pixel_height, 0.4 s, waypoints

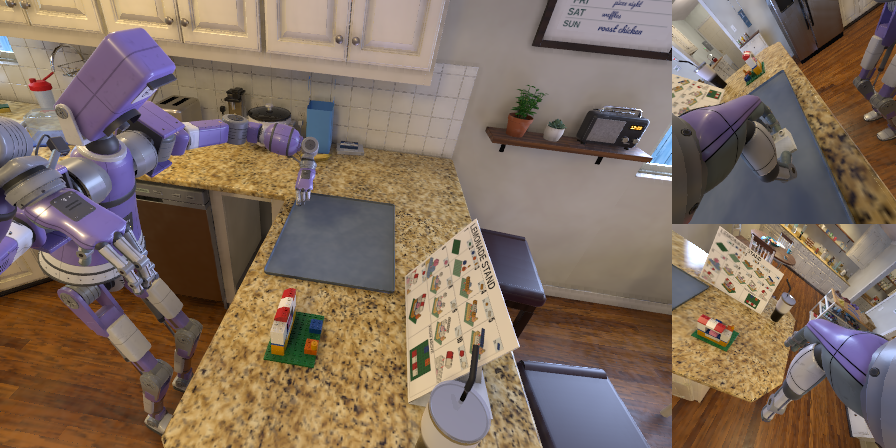R -314 394 394, 0 100 0, 97 0 -24, 96, tips 15 -12 123, 21 106 124, 4 106 125, -13 107 122. L -82 727 1136, -1 100 -6, 6 6 100, 16, tips 17 -24 107, 18 -67 107, 7 -45 62, -10 -42 56. Base. Camera 782, 5 58 81, 100 -8 0

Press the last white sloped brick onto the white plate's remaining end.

R116267388 L296217085500460503485t500493496i502510496m500500500r500500501 B500500500
